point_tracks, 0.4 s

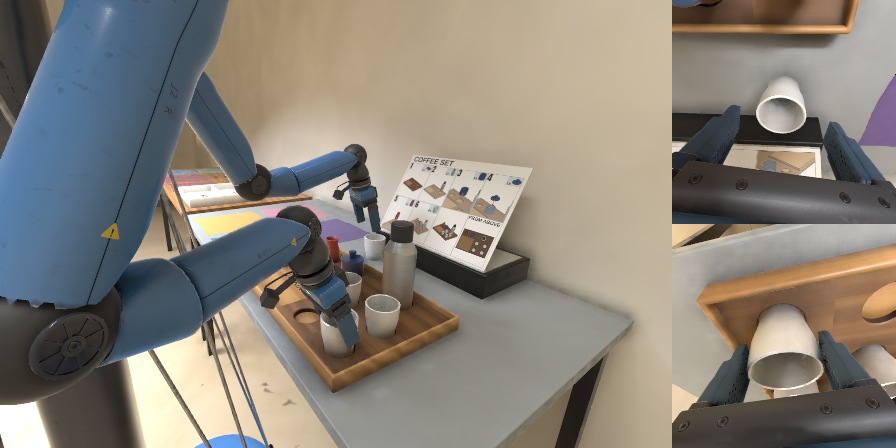R 5 194 603, 30 83 47, -54 -26 80, 75. L 105 -4 1045, 22 90 38, -39 -28 88, 94. Base. Camera 1233, 2 -95 -30
0: (316.8, 277.5, 0.547)
1: (352.0, 338.7, 0.565)
2: (324.5, 313.0, 0.641)
10: (360.1, 187.6, 0.999)
11: (359.1, 217.3, 1.095)
12: (375.8, 226.9, 0.995)
base: (0.000, 0.000, 0.000)

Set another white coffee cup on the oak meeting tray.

0: (316.7, 280.5, 0.548)
1: (350.9, 340.4, 0.569)
2: (325.1, 316.0, 0.640)
10: (360.1, 187.6, 0.999)
11: (359.1, 217.3, 1.095)
12: (375.7, 226.9, 0.995)
